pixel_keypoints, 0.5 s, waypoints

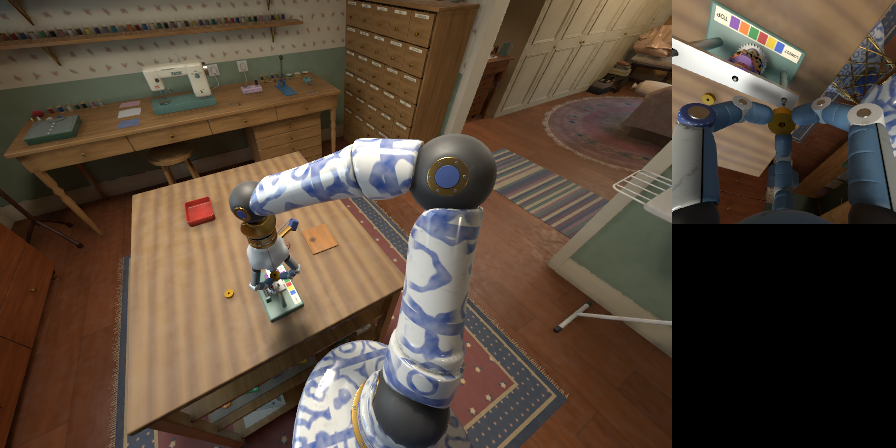R -150 135 635, 1 70 72, 45 64 -63, 22, tips 0 -21 132, 16 8 132, -16 9 132. Base. Camera 720, 0 -70 -72

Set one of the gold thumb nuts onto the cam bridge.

R432544524440580514443592529t500505498i494496497m505496497 B500500500
